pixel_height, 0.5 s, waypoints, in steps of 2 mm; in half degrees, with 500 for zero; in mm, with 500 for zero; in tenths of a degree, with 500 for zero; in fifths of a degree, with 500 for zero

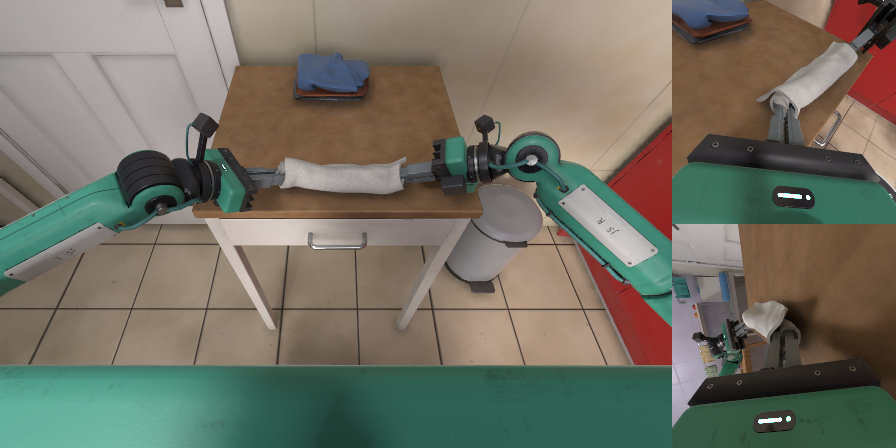R 120 456 413, -85 47 23, 50 85 13, 5. L -111 453 408, 70 49 51, 57 2 -82, 4. Base. Head 0 56. Camera 1288, 0 83 56, 100 0 0

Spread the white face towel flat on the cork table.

R400175416500500499510 L275176417500500501510 B500500500 E500500
